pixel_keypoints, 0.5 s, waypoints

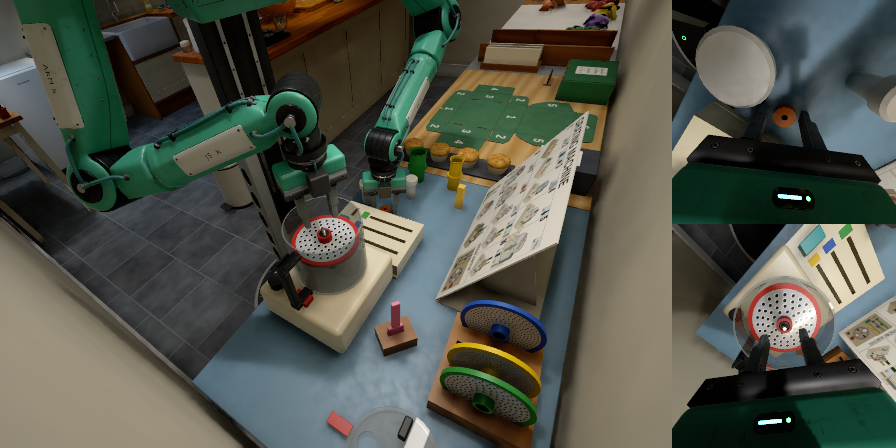R -30 -16 583, 12 71 69, 90 -38 23, 44. L 139 -42 904, 13 71 69, 99 -6 -12, 46. Base. Camera 628, -13 -71 -69

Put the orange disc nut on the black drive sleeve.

R471402501467495500498476500 L546424498554475501540477497 B500500500
